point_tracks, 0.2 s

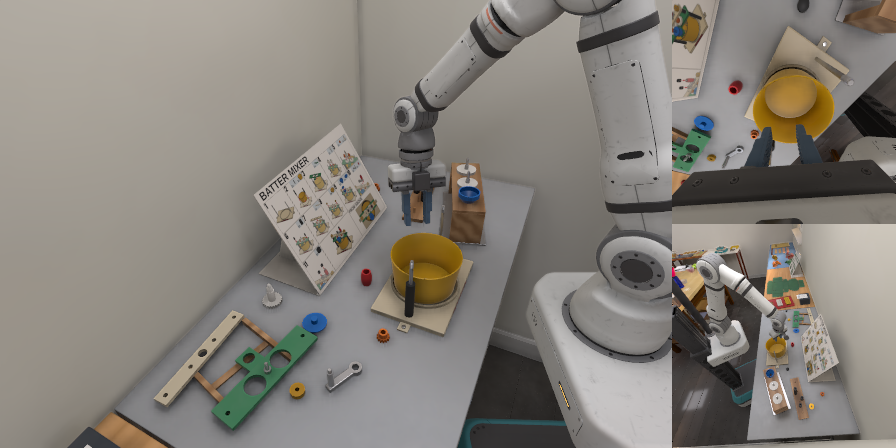R 176 -12 923, 9 92 38, 99 -12 6, 31. Base. Camera 741, -7 -80 -60
0: (415.2, 163.6, 0.877)
1: (404.4, 218.8, 0.921)
2: (427.6, 216.0, 0.924)
base: (0.000, 0.000, 0.000)

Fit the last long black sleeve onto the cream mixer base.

0: (417.0, 145.6, 0.926)
1: (407.0, 199.2, 0.969)
2: (430.3, 195.7, 0.974)
